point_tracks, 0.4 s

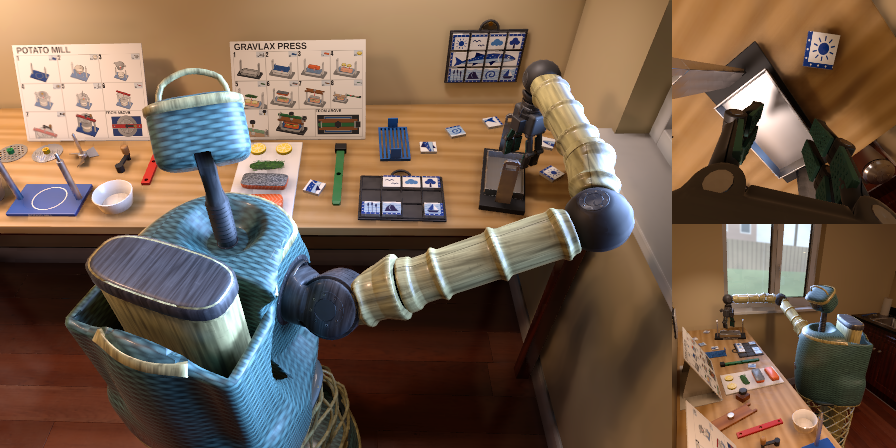R 506 -192 1432, 2 71 70, 41 64 -65, 62. Base. Camera 997, -4 -70 -71
0: (529.8, 115.9, 1.347)
1: (509.9, 145.1, 1.459)
2: (529.2, 161.6, 1.405)
base: (0.000, 0.000, 0.000)

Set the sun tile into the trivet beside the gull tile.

0: (563.1, 117.9, 1.366)
1: (540.1, 147.1, 1.476)
2: (563.1, 162.2, 1.425)
